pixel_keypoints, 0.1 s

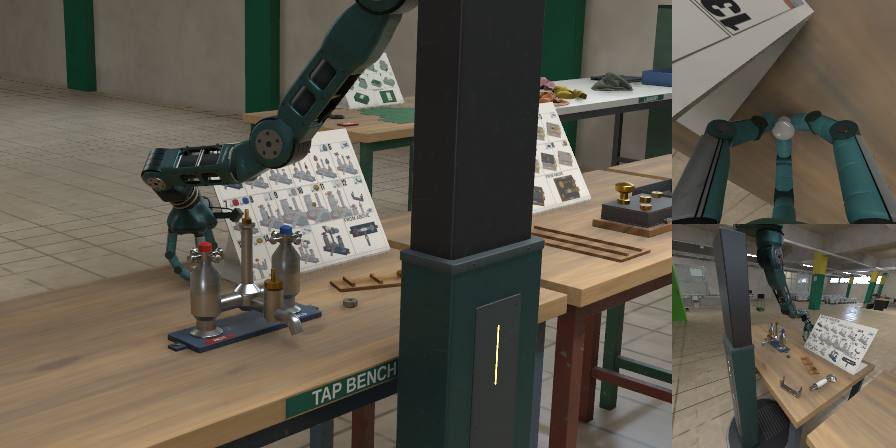R -282 99 2047, 4 96 29, -55 26 -79, 19, tips 0 -18 152, 16 9 152, -15 9 152. Base. Camera 1465, 1 -97 -24

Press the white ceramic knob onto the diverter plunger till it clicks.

R355482498364565496356571502t500511495i487493493m514492493
